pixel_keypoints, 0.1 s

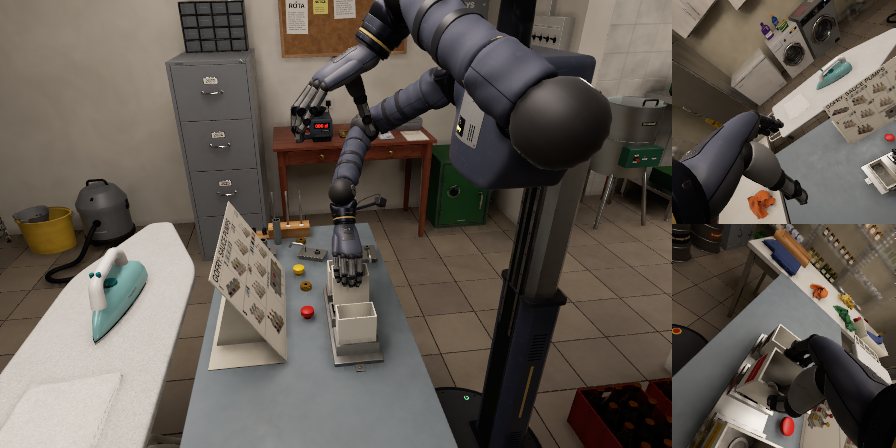R 46 135 1156, 1 89 46, 11 46 -88, 52, tips 15 12 124, 21 79 125, 4 79 125, -12 78 122, -28 77 109. L -1 -153 723, 2 89 46, 99 -7 9, 96, tips 15 12 123, 21 -106 124, 4 -106 125, -13 -107 122, -28 -104 102. Base. Camera 807, -2 -89 -46

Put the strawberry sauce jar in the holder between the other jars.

R516514504514566496518583507t499531493i500485498m501492498r500496499l501498500 L497244500 B500500500
